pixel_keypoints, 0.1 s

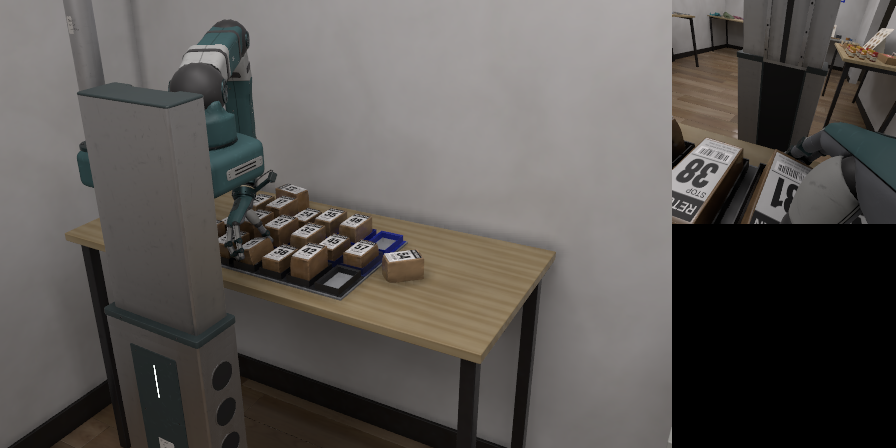R -214 61 1859, 44 89 7, -62 36 -70, 95, tips 16 -9 124, 22 102 125, 4 99 125. Base. Camera 851, -3 -91 -40

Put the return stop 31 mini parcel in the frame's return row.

R399475501433525498406547504t498513503i499494502m500491501 B500500500
